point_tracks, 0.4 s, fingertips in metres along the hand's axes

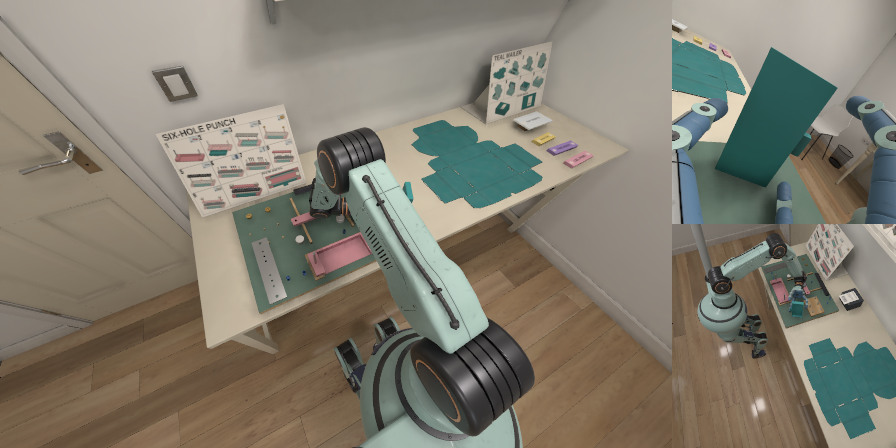R 199 -53 741, 100 4 -4, -5 83 -55, 129, tips 0 -69 147, 64 38 146, -64 37 147. Base. Head -26 56. Camera 1469, 0 -56 -83
0: (358.9, 205.7, 0.746)
1: (393.2, 189.9, 0.782)
2: (397.6, 225.8, 0.700)
3 thumb: (0.000, -0.069, 0.147)
4 index: (0.064, 0.038, 0.146)
5 middle: (-0.064, 0.037, 0.147)
base: (0.000, 0.000, 0.000)
head: (-0.453, 0.974)

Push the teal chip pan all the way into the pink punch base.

0: (354.4, 204.8, 0.742)
1: (389.2, 189.0, 0.778)
2: (393.0, 224.9, 0.696)
4 index: (0.064, 0.037, 0.146)
5 middle: (-0.064, 0.037, 0.146)
